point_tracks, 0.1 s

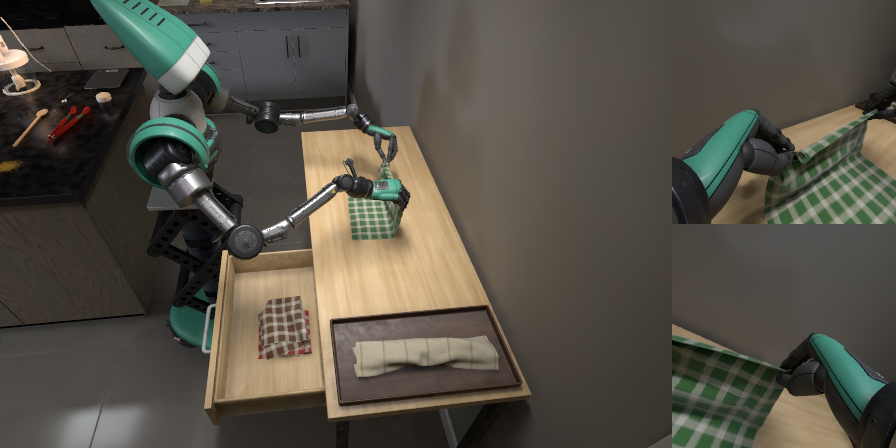R 206 -72 1291, 50 49 71, 86 -36 -36, 0, tips 14 43 124, 17 54 126, 4 52 126, -13 47 121, -28 49 109. L 189 -236 1467, 14 99 3, -96 12 25, 0, tips 15 -38 124, 23 -50 126, 3 -48 125, -13 -47 122, -28 -49 110. Base. Camera 1863, 0 -71 -70
0: (383.8, 179.1, 1.206)
1: (396.5, 201.7, 1.295)
2: (402.2, 199.3, 1.288)
3: (0.014, 0.043, 0.124)
4: (0.017, 0.054, 0.126)
5: (0.004, 0.052, 0.126)
6: (-0.013, 0.047, 0.121)
7: (-0.028, 0.049, 0.109)
10: (382.4, 125.4, 1.464)
11: (384.1, 158.7, 1.469)
12: (389.5, 157.8, 1.464)
13: (0.015, -0.038, 0.124)
14: (0.023, -0.050, 0.126)
15: (0.003, -0.048, 0.125)
16: (-0.013, -0.047, 0.122)
17: (-0.028, -0.049, 0.110)
base: (0.000, 0.000, 0.000)

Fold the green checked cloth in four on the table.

0: (391.2, 178.9, 1.204)
1: (402.3, 201.4, 1.295)
2: (408.1, 199.1, 1.288)
3: (0.018, 0.069, 0.112)
4: (0.019, 0.036, 0.120)
5: (0.004, 0.044, 0.122)
10: (385.2, 125.9, 1.470)
11: (388.8, 158.6, 1.469)
12: (394.2, 157.5, 1.466)
13: (0.018, -0.063, 0.113)
14: (0.019, -0.034, 0.119)
15: (0.005, -0.041, 0.121)
